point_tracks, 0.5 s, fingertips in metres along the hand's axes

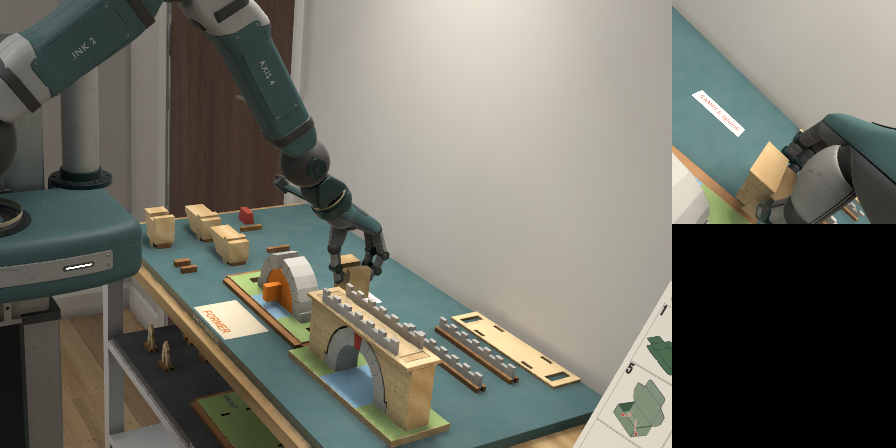R 29 81 1560, -6 94 34, 86 -12 50, 35, tips 15 19 125, 21 70 125, 4 69 125. Base. Camera 732, 7 -94 -35
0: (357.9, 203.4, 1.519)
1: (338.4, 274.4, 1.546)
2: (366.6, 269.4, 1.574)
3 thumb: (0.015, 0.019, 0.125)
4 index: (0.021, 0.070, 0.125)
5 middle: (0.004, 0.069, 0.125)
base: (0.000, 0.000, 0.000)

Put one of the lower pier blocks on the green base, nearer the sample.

0: (325.6, 218.4, 1.497)
1: (311.2, 289.8, 1.526)
2: (332.3, 285.7, 1.547)
3 thumb: (0.016, 0.033, 0.122)
4 index: (0.021, 0.063, 0.124)
5 middle: (0.004, 0.064, 0.124)
